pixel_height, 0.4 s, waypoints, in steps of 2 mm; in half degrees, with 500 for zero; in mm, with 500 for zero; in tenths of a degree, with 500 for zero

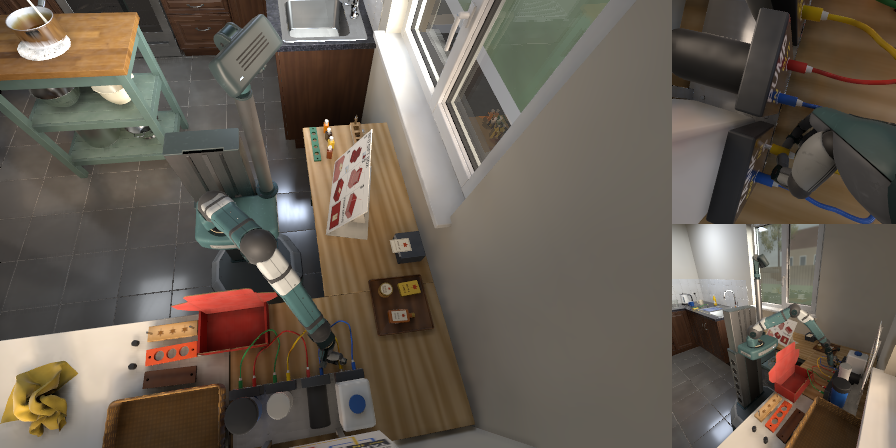R 103 1234 34, 77 50 -39, -54 84 1, 0, tips 17 38 105, 18 61 107, 7 45 63. Base. Camera 2037, 6 89 44, 100 -6 0

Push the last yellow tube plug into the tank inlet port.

R342364401500500500501t502513493i503486492m500500500 B500500500
